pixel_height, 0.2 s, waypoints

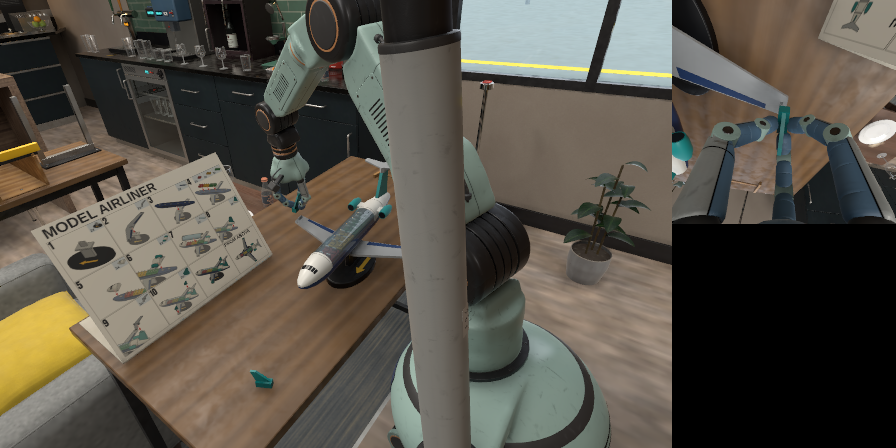R -129 508 903, 7 99 14, -66 -6 75, 10, tips 0 -15 145, 11 6 144, -10 5 144. Base. Camera 631, -3 54 84, 100 5 0

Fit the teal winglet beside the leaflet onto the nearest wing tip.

R298205113499506499490t500505497i496495497m504497498 B500500500
